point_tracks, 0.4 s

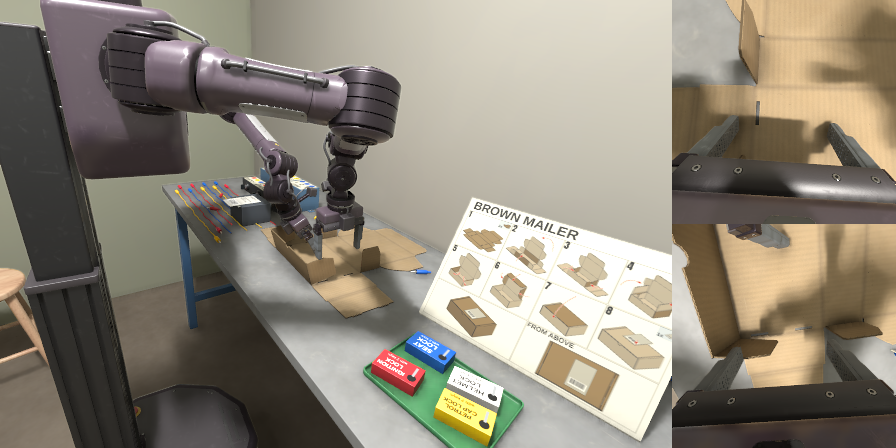R 6 65 915, -4 88 47, 87 -20 45, 104. L -85 59 1105, 36 72 59, 47 40 -78, 110. Base. Camera 1303, 7 -92 -38
0: (339.2, 206.3, 0.858)
1: (316.2, 253.5, 0.887)
2: (357.2, 242.4, 0.943)
10: (291.5, 213.6, 1.035)
11: (316.9, 251.2, 1.054)
12: (300.0, 232.9, 1.156)
base: (0.000, 0.000, 0.000)

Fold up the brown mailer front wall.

0: (338.7, 210.1, 0.859)
1: (317.1, 257.7, 0.889)
2: (357.5, 244.6, 0.946)
10: (296.0, 216.1, 1.047)
11: (316.0, 256.3, 1.063)
12: (298.2, 238.0, 1.164)
base: (0.000, 0.000, 0.001)
